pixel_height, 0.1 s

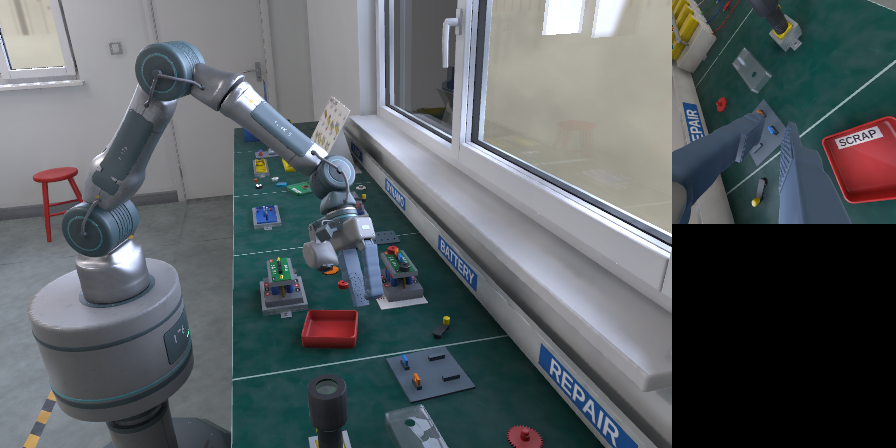R 25 502 814, 19 79 -58, -60 56 57, 25. Base. Camera 629, -2 39 92, 100 5 0

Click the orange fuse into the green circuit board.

R373308122487477517497 B500500500
